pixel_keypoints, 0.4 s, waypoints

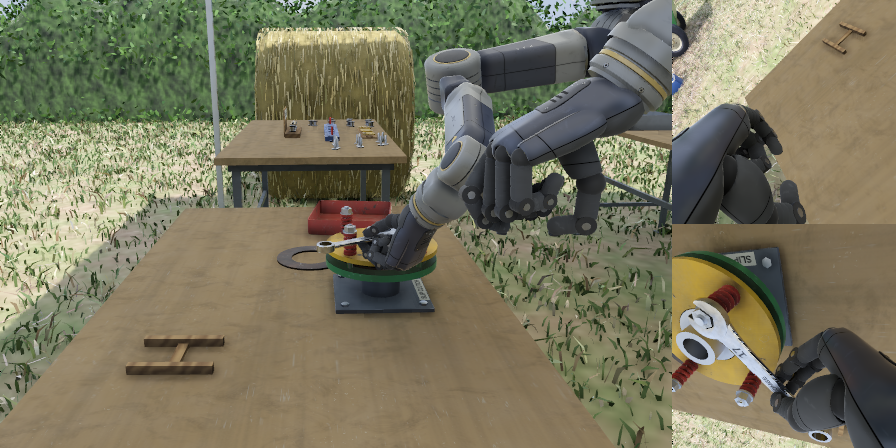R 55 20 918, -70 -8 71, 14 96 24, 1, tips 15 42 123, 22 58 125, 4 57 126, -10 37 59, -21 38 55. L 163 13 493, 0 96 29, 99 4 -14, 17, tips 17 -24 106, 17 -69 108, 7 -44 74, -10 -40 66, -21 -39 59. Base. Camera 424, -1 -96 -28

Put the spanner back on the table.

R590531485527512486528527485t503508498i499491497m501488495r500500500l501500500 L703308500t500500500i500500500m500500500l500500500
